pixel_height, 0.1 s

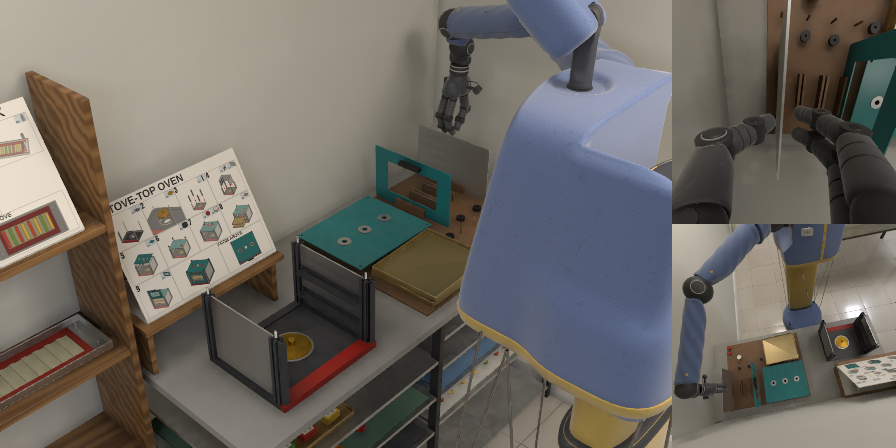R 351 1206 2469, -6 100 -7, -69 -9 -72, 22, tips 0 -23 177, 15 21 178, -15 21 178. Base. Camera 1440, -1 54 84, 100 2 0

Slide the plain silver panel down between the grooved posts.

R452126230500500500501t500500500i500500500m500500500 B500500500
